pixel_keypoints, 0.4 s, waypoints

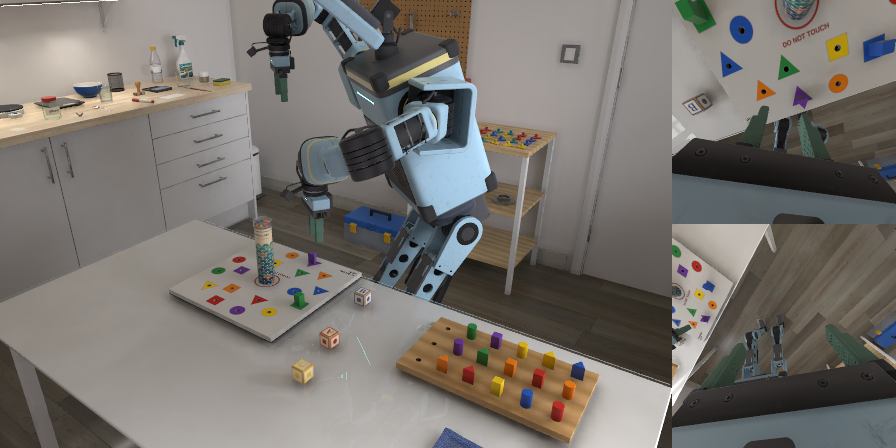R -175 -415 1761, 1 91 41, -24 -40 88, 110. L -54 27 1506, 2 91 42, -32 -39 86, 42. Base. Camera 778, -1 -91 -42

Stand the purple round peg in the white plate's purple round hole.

R443248500 L515470404510528410520543407 B500500500
